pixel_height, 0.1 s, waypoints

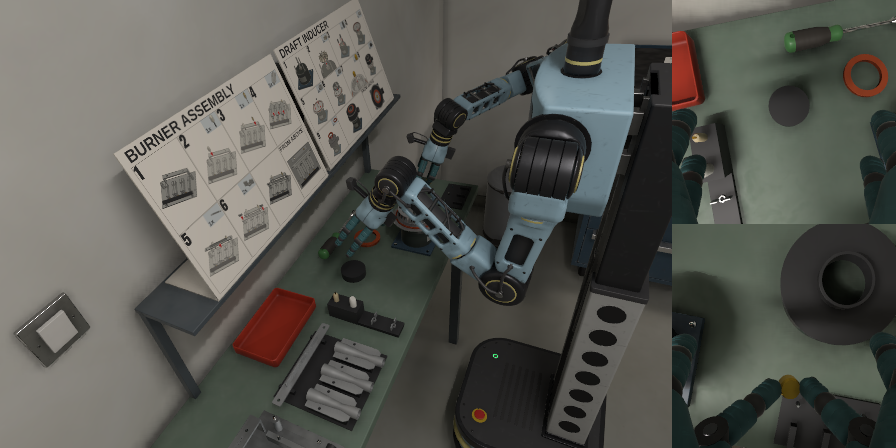R 167 769 1159, -33 94 9, 27 0 96, 112, tips 18 -66 131, 19 65 131, -19 19 133, -19 -10 131. L -29 691 835, -38 87 33, 65 -1 76, 112, tips 19 66 131, 19 -66 131, -19 -66 131, -19 65 131. Base. Camera 876, -8 62 78, 99 13 0

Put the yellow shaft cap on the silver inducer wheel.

R414182153500474500500i500500500m500495499r500504498 L361231185i500500500m500500500r500500500 B500500500
